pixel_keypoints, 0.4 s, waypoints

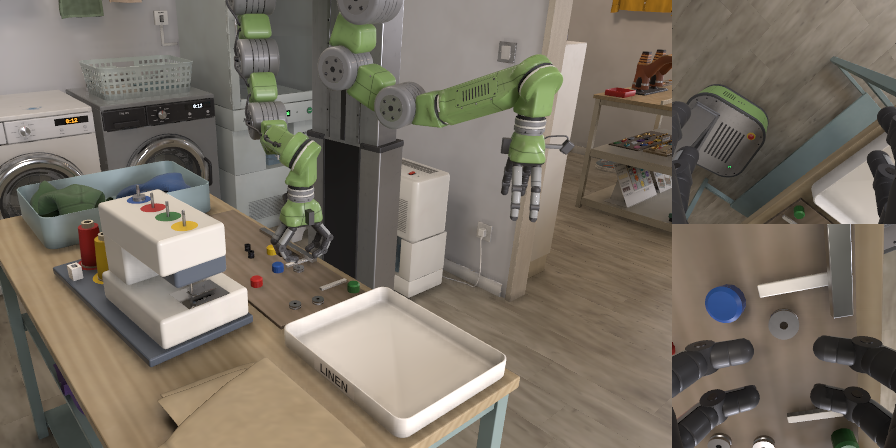R -80 79 1347, -1 92 39, 87 -18 45, 36, tips 18 -26 130, 18 26 131, -18 26 130, -18 -25 130. L 383 -47 1207, -2 92 39, -14 39 -91, 126, tips 18 74 147, 18 -74 147, -18 -74 147, -18 74 147. Base. Camera 1422, 1 -92 -39

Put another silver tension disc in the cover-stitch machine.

R464505514453579512477569514t500500500i500500500m500500500r500500500 L688383500685485500675448500 B500500500
